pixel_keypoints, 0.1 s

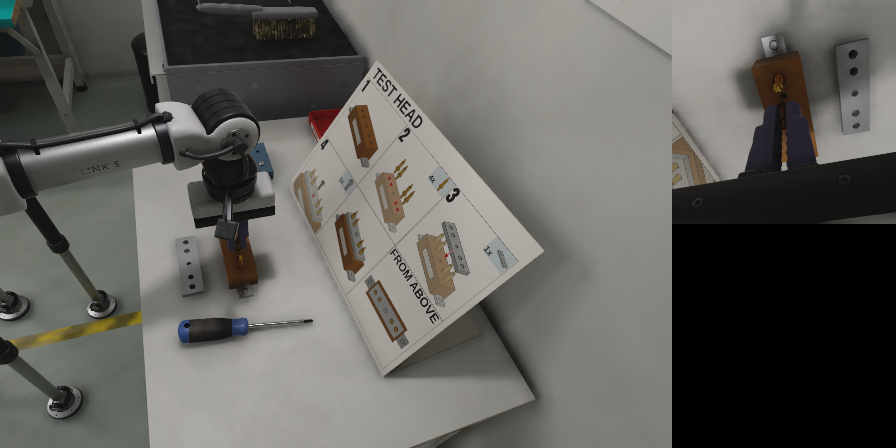R -157 26 649, -12 63 76, -94 18 -30, 6. Camera 617, 13 -63 -77

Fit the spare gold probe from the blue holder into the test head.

R395445503407522501394526504
